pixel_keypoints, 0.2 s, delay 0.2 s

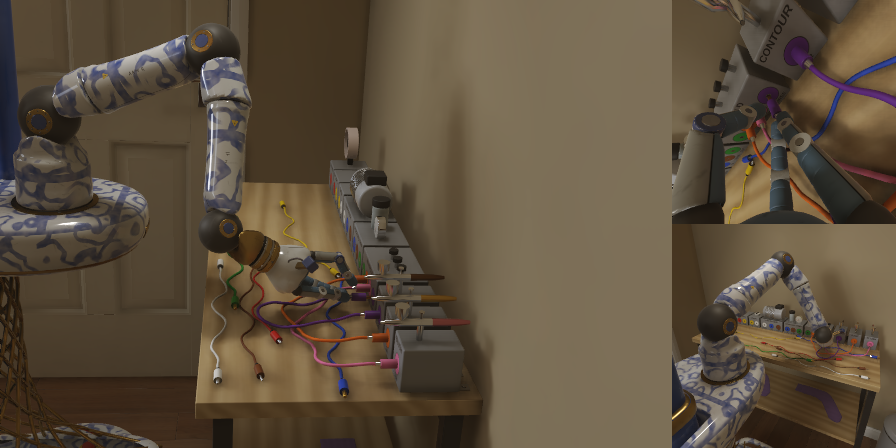R 7 128 1431, 80 46 39, -56 81 18, 15, tips 0 -32 147, 2 -3 151, -12 -2 151. Base. Camera 660, 6 -93 -35

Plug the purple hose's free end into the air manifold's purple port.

R449561500510591500497618501t500500500i487498494m513497496 B500500500
